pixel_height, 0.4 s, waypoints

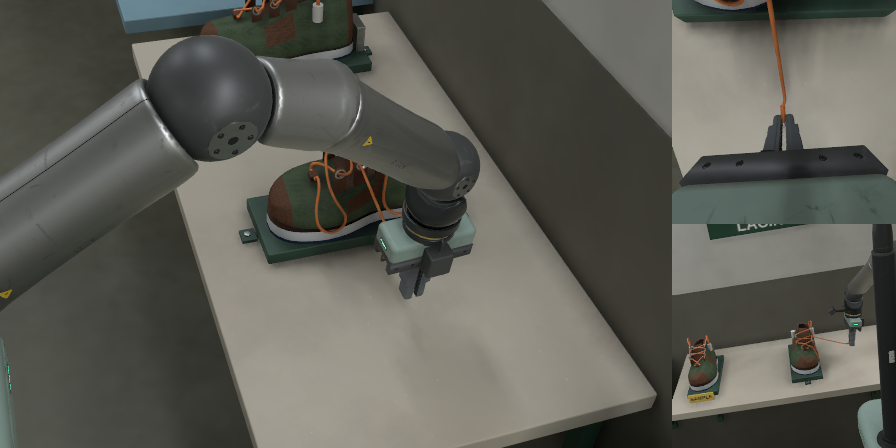R 141 870 832, -5 99 12, 93 0 38, 5. Camera 932, 3 68 74, 100 -5 0

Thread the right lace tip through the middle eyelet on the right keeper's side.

R409298040493505498495
